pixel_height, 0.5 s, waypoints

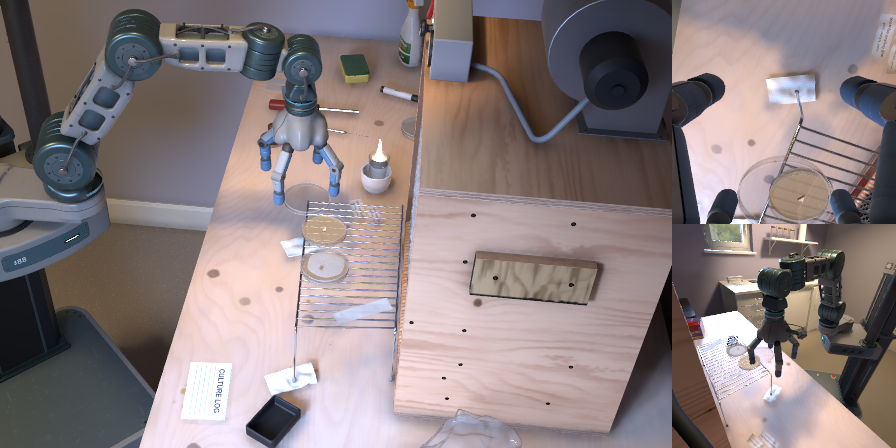R -36 1107 1417, -1 100 0, 88 1 -48, 132, tips 0 -75 158, 72 0 158, 0 76 157, -76 0 157. Camera 1302, 2 66 76, 100 -3 0

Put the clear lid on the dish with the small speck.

R320193180500519499498t500499500i499500500m500498500r502500500
